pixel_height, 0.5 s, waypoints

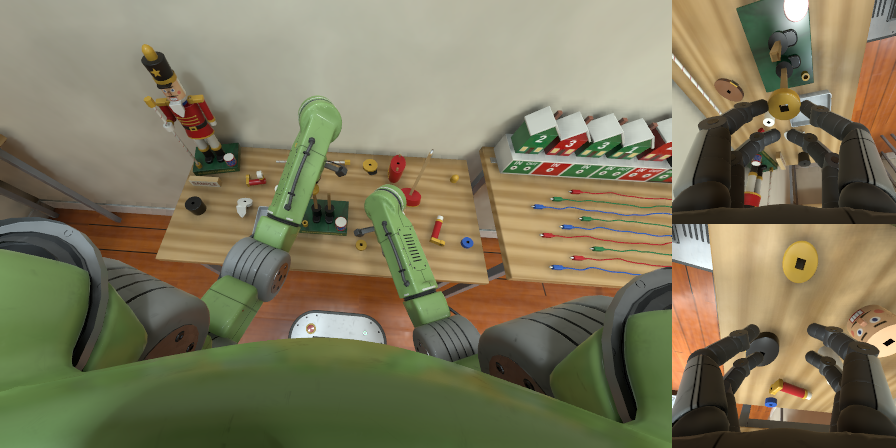R 163 747 295, 20 98 4, -20 0 98, 53, tips 19 -35 147, 18 34 147, -18 34 147, -18 -34 146. L -84 603 409, -20 98 6, -32 -1 -95, 33, tips 19 24 147, 18 -25 146, -18 -11 143, -18 11 143. Base. Camera 805, 0 90 43, 100 0 0

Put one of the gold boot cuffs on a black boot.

R386239058500500500501t500500500i500500500m500500500r500500500 L308185196500501499486t500495499i500507499m500493502r500507502
